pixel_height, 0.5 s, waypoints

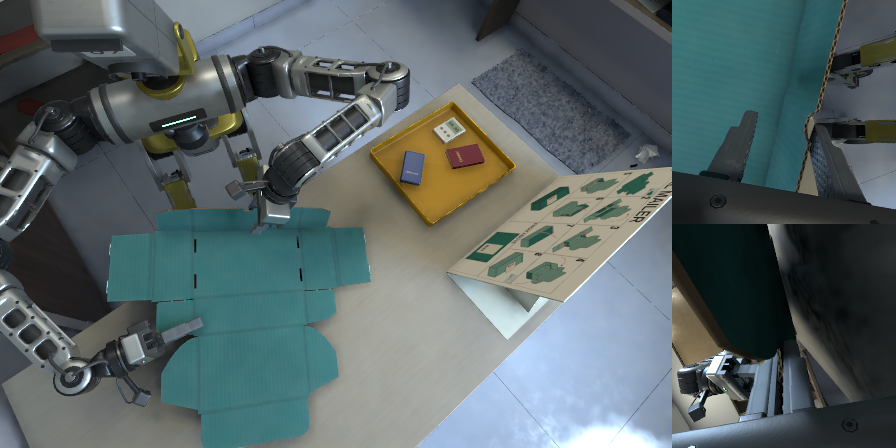R -239 786 105, 87 18 46, -21 98 3, 2. L -133 745 317, -44 89 -9, -14 3 99, 44. Base. Camera 854, 4 92 38, 100 -5 0

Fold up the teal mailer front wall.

R195323068500500500498 L271209145500486501499
